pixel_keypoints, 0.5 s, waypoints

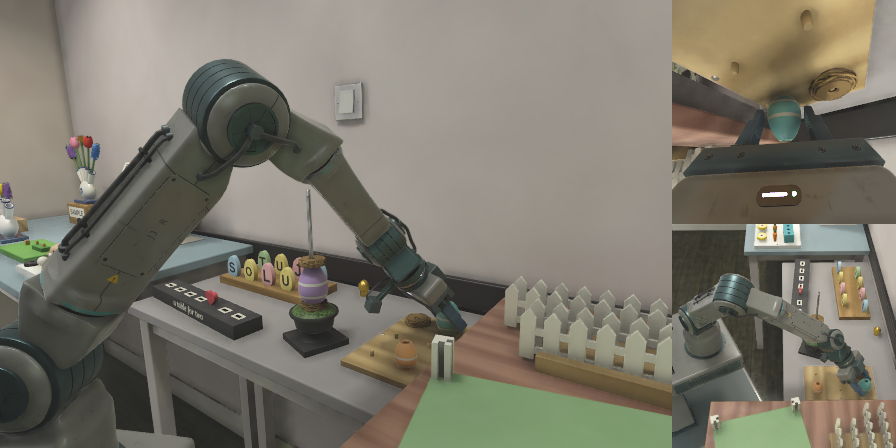R 215 179 821, 62 68 40, -40 -17 90, 56. Base. Camera 381, -4 -98 -19

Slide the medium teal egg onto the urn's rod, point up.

R576580500619646512601631490 B500500500
